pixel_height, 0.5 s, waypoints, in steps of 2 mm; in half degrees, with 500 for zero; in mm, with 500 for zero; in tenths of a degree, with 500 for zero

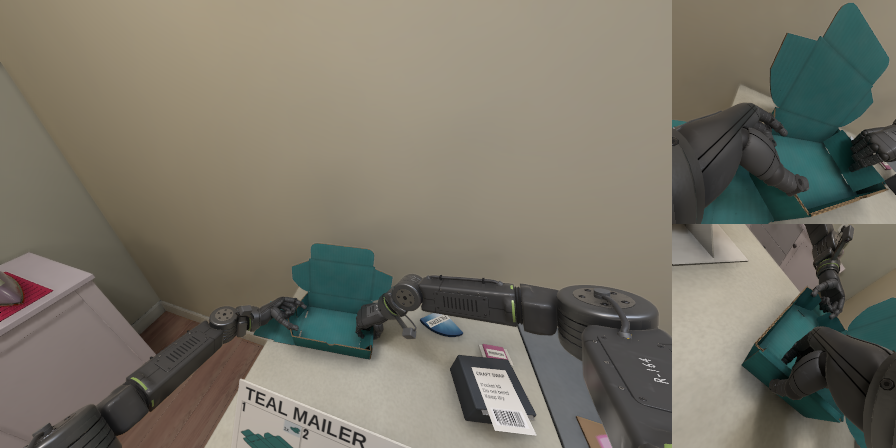R 92 607 349, 9 100 -1, -99 9 14, 11, tips 12 23 105, 13 57 106, 6 37 62, -8 34 55, -18 33 49. L -107 589 403, 93 31 -18, -16 -9 -98, 43, tips 12 3 103, 15 -68 106, 5 -37 64, -8 -34 55, -18 -33 50. Base. Camera 1450, 0 55 83, 100 0 0

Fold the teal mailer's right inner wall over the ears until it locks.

R368335421500500500497t500502499i500499500m500500500r500500500l500500500 L299310435503500499532t497514496i494461486m501500499r500500500l501501499 B500500500
